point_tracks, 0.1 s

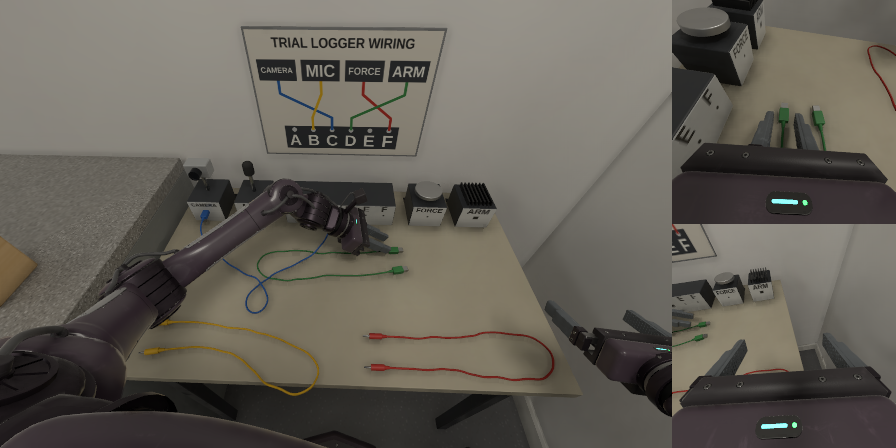R 415 146 457, 13 -30 95, 99 10 -10, 110. L 120 47 713, 82 36 45, 5 74 -68, 29. Base. Head 17 47. Camera 596, 0 -68 -74
0: (664.2, 372.8, 0.344)
1: (549.0, 308.1, 0.464)
2: (636.1, 318.9, 0.451)
10: (344.5, 224.9, 0.659)
11: (384.5, 249.5, 0.696)
12: (381.2, 234.3, 0.730)
base: (0.000, 0.000, 0.000)
head: (0.304, 0.823)

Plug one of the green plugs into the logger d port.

0: (664.4, 372.9, 0.344)
1: (549.2, 308.2, 0.464)
2: (636.3, 318.9, 0.451)
10: (351.5, 229.5, 0.671)
11: (390.4, 253.3, 0.710)
12: (386.9, 238.2, 0.743)
head: (0.302, 0.824)
